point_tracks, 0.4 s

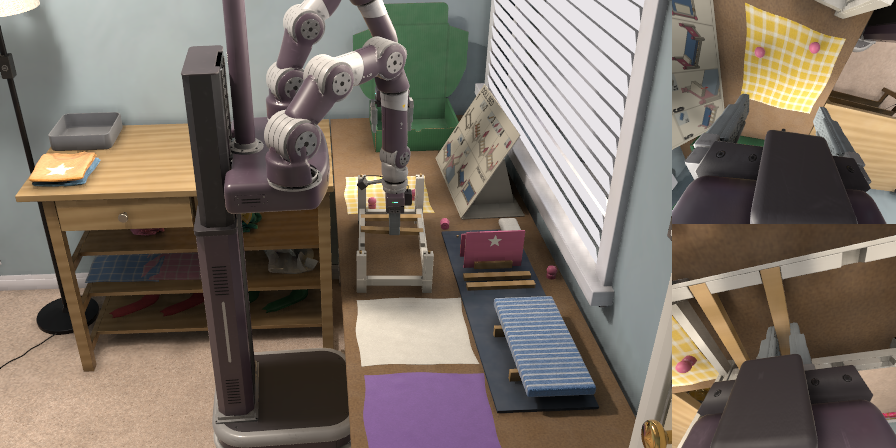R 162 11 2082, 3 86 51, -3 51 -86, 19. L 166 -292 2257, 2 87 50, -100 6 -7, 94. Base. Camera 1876, -2 -86 -50
0: (393.7, 188.7, 2.021)
1: (393.1, 223.6, 2.099)
2: (393.6, 230.7, 2.065)
10: (391.3, 87.3, 2.198)
11: (371.6, 126.6, 2.253)
12: (409.3, 124.7, 2.261)
base: (0.000, 0.000, 0.000)

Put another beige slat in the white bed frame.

0: (391.5, 190.3, 2.024)
1: (392.7, 226.8, 2.093)
2: (393.0, 230.5, 2.075)
10: (391.3, 87.3, 2.197)
11: (371.6, 126.5, 2.253)
12: (409.3, 124.6, 2.261)
